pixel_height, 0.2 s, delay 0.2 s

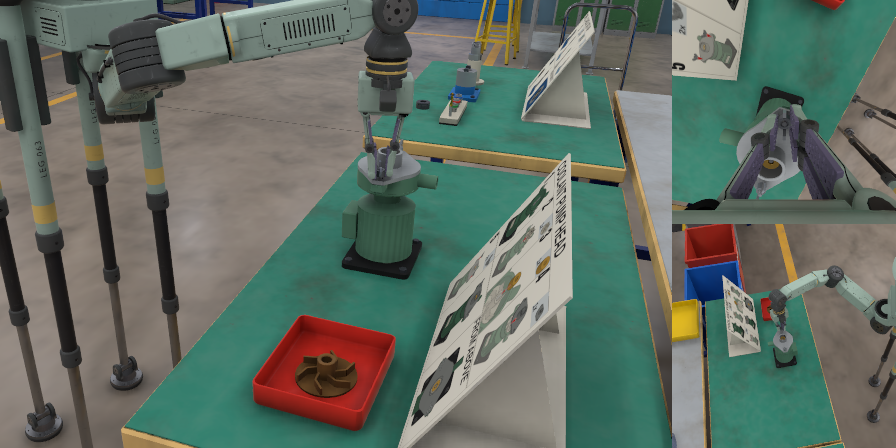R 84 378 990, 0 100 0, -100 0 2, 14. Base. Camera 585, 1 44 90, 100 -3 0

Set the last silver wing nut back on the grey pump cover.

R379164207500544500528 B500500500
